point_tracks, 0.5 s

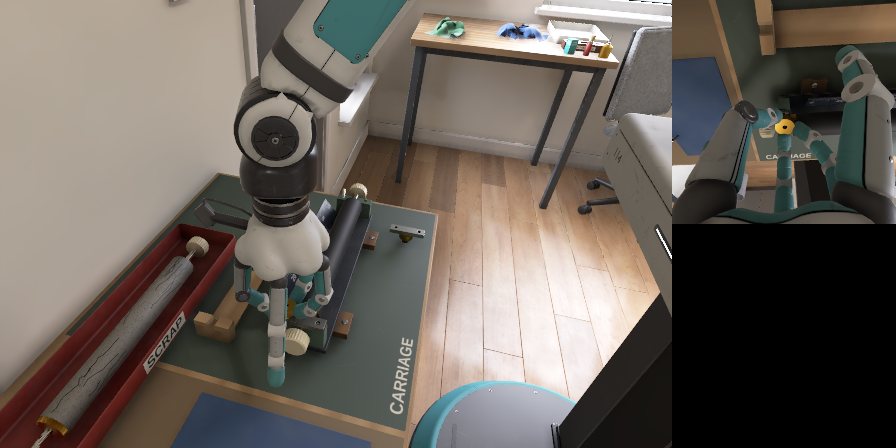R -63 104 535, -4 79 61, 96 -15 25, 18, tips 0 -17 145, 89 -29 145, 11 14 146, -10 14 145, -97 -32 142. Base. Camera 495, 4 -79 -61
0: (281.6, 231.3, 0.461)
1: (270.6, 307.3, 0.530)
2: (300.1, 301.3, 0.540)
3: (0.000, -0.017, 0.145)
4: (0.089, -0.029, 0.145)
5: (0.011, 0.014, 0.146)
6: (-0.010, 0.014, 0.145)
7: (-0.097, -0.032, 0.142)
base: (0.000, 0.000, 0.000)

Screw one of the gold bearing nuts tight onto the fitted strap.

0: (281.4, 230.0, 0.462)
1: (276.2, 304.8, 0.533)
2: (294.2, 301.1, 0.539)
3: (0.000, 0.007, 0.128)
5: (-0.006, -0.003, 0.131)
6: (0.003, -0.005, 0.131)
7: (-0.097, -0.031, 0.142)
